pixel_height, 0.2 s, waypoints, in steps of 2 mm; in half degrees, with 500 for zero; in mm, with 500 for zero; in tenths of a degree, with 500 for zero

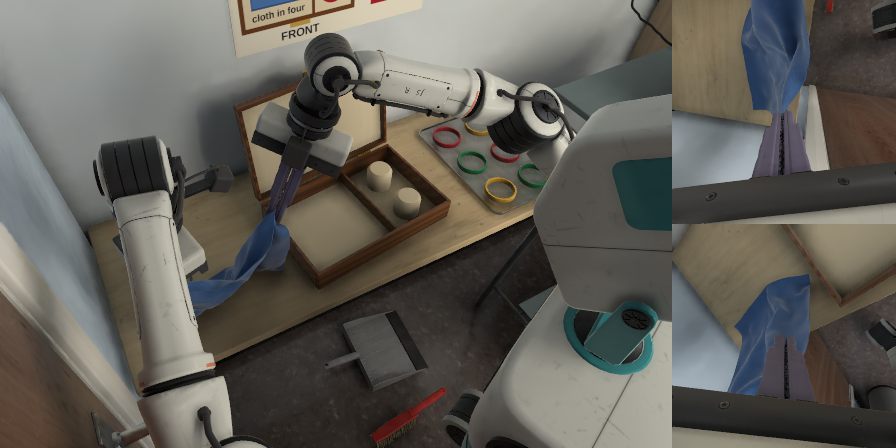R -82 605 523, -33 94 -12, 92 29 -25, 2. L -212 605 383, -10 99 12, 68 16 -72, 3. Base. Camera 1652, 2 77 64, 100 -2 0

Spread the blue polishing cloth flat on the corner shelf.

R284214540482514500501 L156290539497511505502 B500500500
